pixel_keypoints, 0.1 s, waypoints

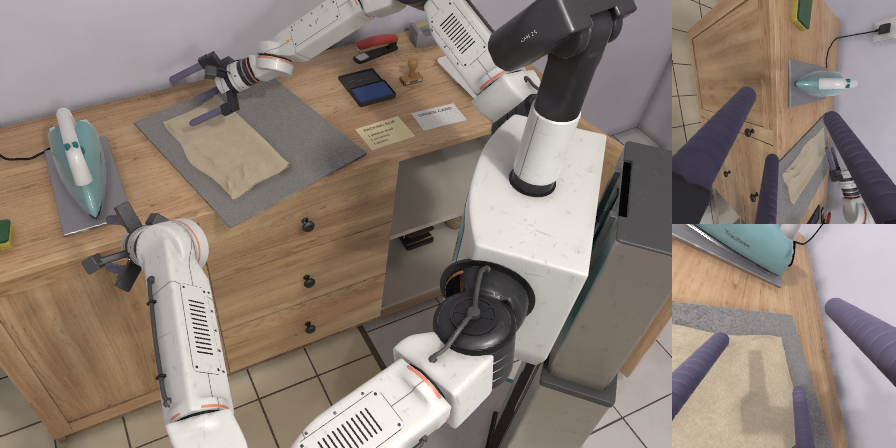R -357 -304 1557, -89 32 32, -46 -65 -61, 112. L -378 35 1142, -56 -2 83, -41 -86 -30, 81. Camera 1855, 2 -67 -74

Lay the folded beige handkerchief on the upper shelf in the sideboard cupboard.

R398286506370345499341290497 L311533500275492500304564500
